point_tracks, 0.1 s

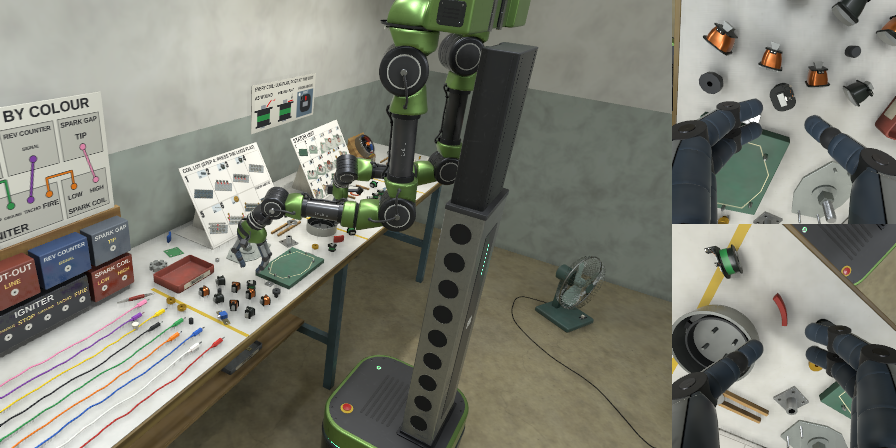R 6 -20 1870, -7 89 45, 21 45 -87, 37, tips 0 -27 145, 12 27 147, -12 27 147. L -260 125 1556, -9 89 45, -96 -20 19, 37, tips 0 27 145, 12 -27 147, -12 -27 147. Base. Camera 914, 9 -89 -45
0: (339.1, 187.5, 1.816)
1: (335.0, 214.1, 1.895)
2: (338.3, 221.0, 1.845)
3: (0.000, -0.027, 0.145)
4: (0.012, 0.027, 0.147)
5: (-0.012, 0.027, 0.147)
10: (251.0, 229.3, 1.502)
11: (241.6, 261.9, 1.561)
12: (259.0, 265.8, 1.550)
13: (0.000, 0.027, 0.145)
14: (0.012, -0.027, 0.147)
15: (-0.012, -0.027, 0.147)
base: (0.000, 0.000, 0.000)

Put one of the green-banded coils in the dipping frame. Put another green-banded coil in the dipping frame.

0: (336.4, 194.1, 1.780)
1: (327.9, 221.6, 1.851)
2: (339.3, 227.4, 1.817)
3: (0.000, -0.028, 0.145)
10: (251.0, 229.2, 1.502)
11: (241.6, 261.8, 1.562)
12: (259.0, 265.7, 1.551)
14: (0.012, -0.028, 0.146)
15: (-0.012, -0.027, 0.146)
